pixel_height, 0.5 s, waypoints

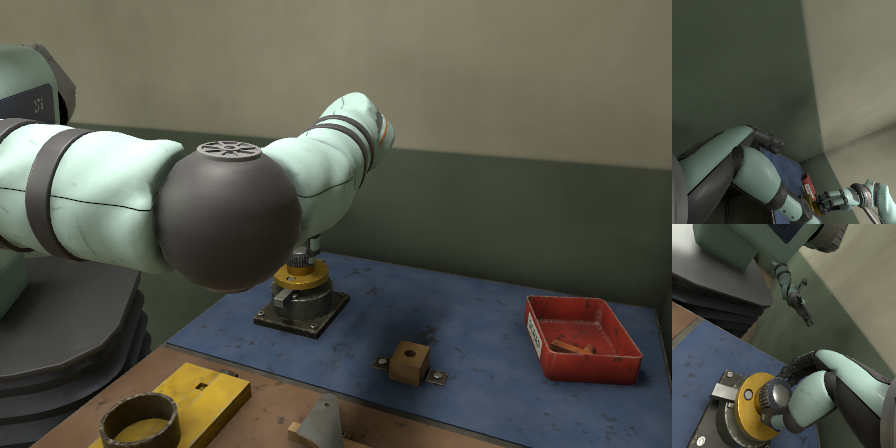R -56 299 645, 0 100 1, -65 -1 76, 34, tips 13 17 105, 20 64 105, 4 64 105. L -297 289 846, 68 -31 -67, -73 -24 -63, 81, tips 13 10 103, 18 -89 104, 3 -90 105. Camera 394, -1 37 93, 100 3 0

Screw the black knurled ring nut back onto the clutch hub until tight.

R299251096500524500484t502536485i498482495m501483494 L167201104500500500500t500500500i500500500m500500500
